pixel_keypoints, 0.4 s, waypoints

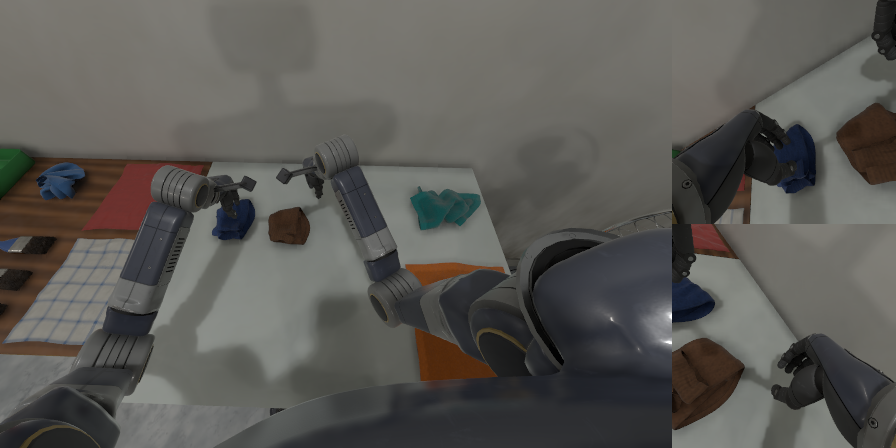R -57 -98 700, 0 54 84, -39 -77 50, 26, tips 15 26 125, 21 67 126, 4 67 125, -13 68 122, -28 70 109. L -271 -43 663, 0 54 84, 19 82 -53, 26, tips 14 -26 125, 21 -67 126, 4 -67 125, -13 -68 121, -28 -70 109. Base. Head -17 57. Camera 1431, 1 -54 -84

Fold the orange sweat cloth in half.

R477398496483453500478439494t500500500i500500500r500500500l500500500 L382427494399487492399462498t500500500i500500500m500500500r500500500l500500500 B443452459
